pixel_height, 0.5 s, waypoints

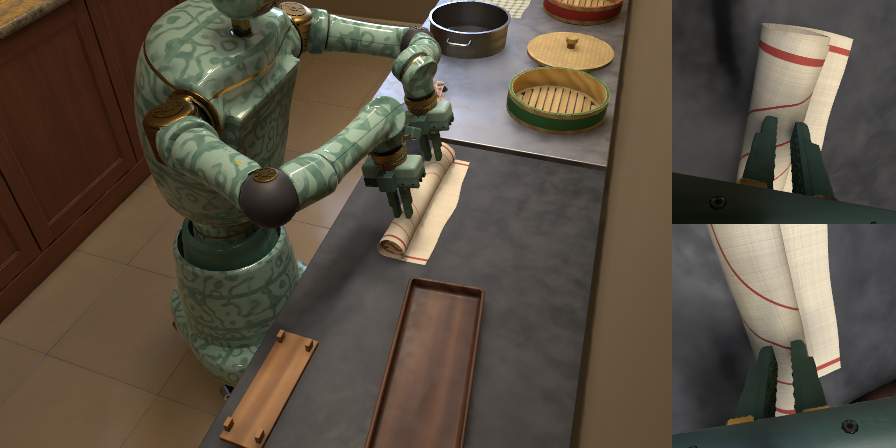R 96 804 937, 21 97 -10, 89 -23 -40, 13. L 179 804 1127, 23 97 -10, 89 -25 -39, 13. Base. Camera 865, -3 66 75, 100 5 0

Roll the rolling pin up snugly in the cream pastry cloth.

R417208077495500488501 L446150078495500489501 B500500500
